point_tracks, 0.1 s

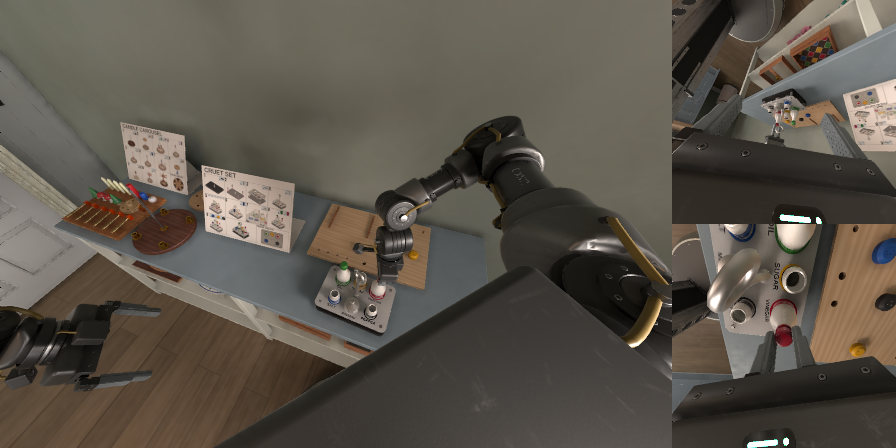R 144 171 719, 1 64 77, 5 -77 64, 23. L -375 234 452, 54 38 75, -33 -72 61, 110. Base. Camera 815, 0 -65 -76
0: (386.8, 256.8, 0.627)
1: (381.0, 283.1, 0.706)
2: (379.9, 270.7, 0.733)
10: (59.5, 340.8, 0.362)
11: (152.2, 309.3, 0.491)
12: (140.6, 377.5, 0.412)
base: (0.000, 0.000, 0.000)

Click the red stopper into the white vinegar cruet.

0: (386.9, 256.6, 0.626)
1: (380.8, 279.7, 0.711)
2: (380.3, 274.0, 0.724)
10: (60.2, 339.7, 0.363)
11: (152.6, 308.6, 0.492)
12: (140.9, 376.7, 0.413)
base: (0.000, 0.000, -0.001)
